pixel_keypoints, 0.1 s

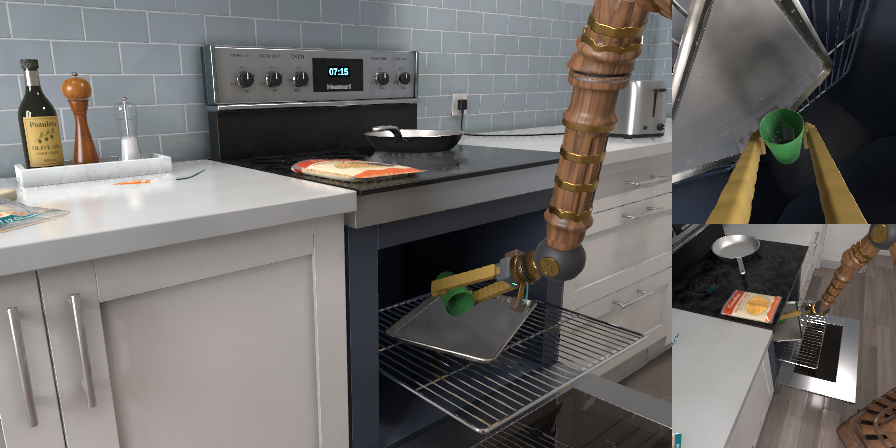R 292 174 1313, -49 33 80, -86 -36 -37, 72. Camera 575, -3 -97 -24

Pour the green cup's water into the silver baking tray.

R651580499629611494605587503
